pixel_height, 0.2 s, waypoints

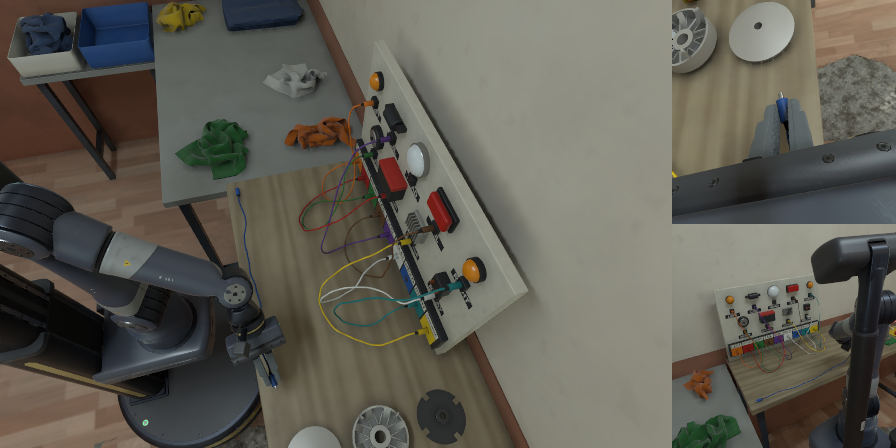R -103 849 127, 32 71 -63, -90 1 -44, 12. Base. Camera 925, 4 86 52, 100 -4 0

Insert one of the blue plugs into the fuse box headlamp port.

R273364101500481500489 B500500500
